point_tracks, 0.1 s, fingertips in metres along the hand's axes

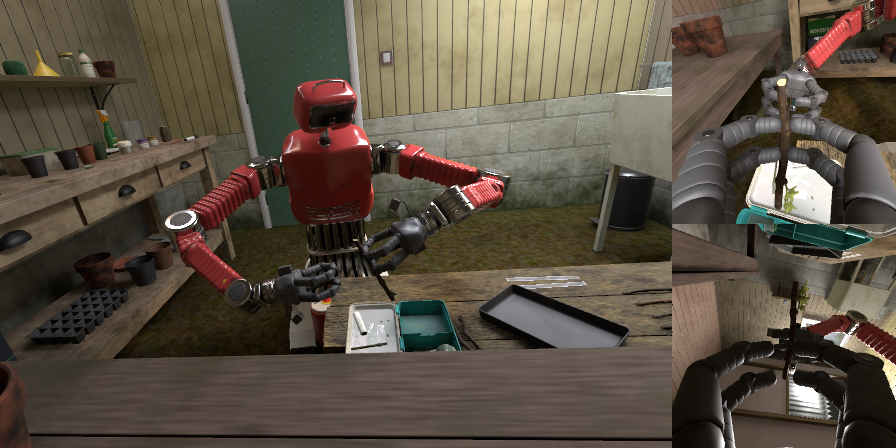R 6 122 779, 96 -23 -18, 14 -17 98, 17, tips 18 -17 131, 18 16 130, -18 17 130, -18 -16 130. L 67 86 774, -84 54 1, -11 -19 98, 7, tips 18 12 130, 18 -11 130, -18 -10 130, -18 11 130. Camera 594, -11 -92 -37
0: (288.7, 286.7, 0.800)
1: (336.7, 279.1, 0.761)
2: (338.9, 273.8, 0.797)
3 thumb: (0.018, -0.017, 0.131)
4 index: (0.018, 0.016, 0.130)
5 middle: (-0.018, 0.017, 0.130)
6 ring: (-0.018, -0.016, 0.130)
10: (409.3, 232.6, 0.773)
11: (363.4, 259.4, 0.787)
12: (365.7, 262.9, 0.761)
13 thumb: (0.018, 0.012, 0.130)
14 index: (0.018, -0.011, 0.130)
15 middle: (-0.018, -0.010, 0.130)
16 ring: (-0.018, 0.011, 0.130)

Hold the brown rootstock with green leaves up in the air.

0: (295.0, 289.9, 0.788)
1: (344.2, 275.9, 0.761)
2: (343.9, 270.7, 0.798)
5 middle: (-0.018, 0.017, 0.131)
10: (411.7, 231.2, 0.775)
11: (364.7, 255.6, 0.785)
12: (366.5, 258.2, 0.766)
13 thumb: (0.018, 0.008, 0.127)
14 index: (0.018, -0.004, 0.126)
15 middle: (-0.018, -0.002, 0.126)
16 ring: (-0.018, 0.002, 0.125)
